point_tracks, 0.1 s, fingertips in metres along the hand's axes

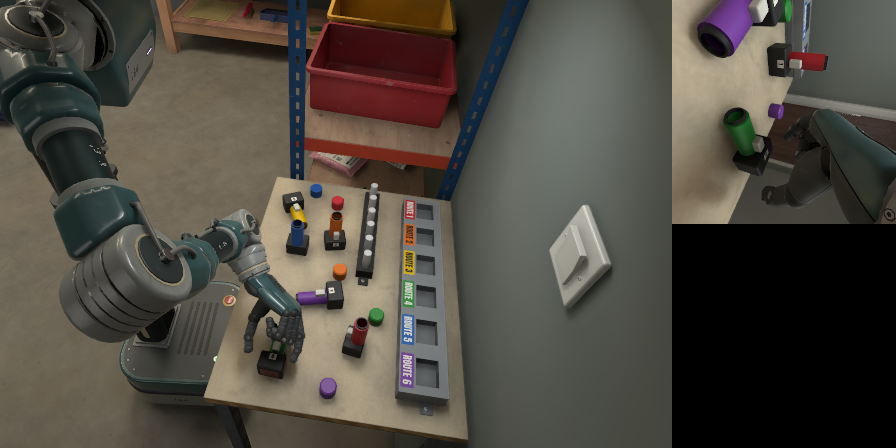R -117 227 752, -19 98 -5, 98 19 -7, 46, tips 15 5 124, 15 88 125, 6 43 75, -10 40 66, -22 39 60. Base. Camera 786, 7 -66 -75
0: (283.5, 283.3, 0.758)
1: (252.7, 345.0, 0.754)
2: (288.1, 352.7, 0.750)
3 thumb: (0.015, 0.005, 0.124)
4 index: (0.015, 0.088, 0.125)
5 middle: (0.006, 0.043, 0.075)
6 ring: (-0.010, 0.040, 0.066)
7 little: (-0.022, 0.039, 0.060)
base: (0.000, 0.000, 0.000)

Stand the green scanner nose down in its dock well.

0: (284.0, 285.1, 0.761)
1: (254.5, 346.9, 0.757)
2: (287.4, 354.0, 0.753)
3 thumb: (0.014, 0.010, 0.124)
4 index: (0.015, 0.082, 0.125)
7 little: (-0.021, 0.039, 0.060)
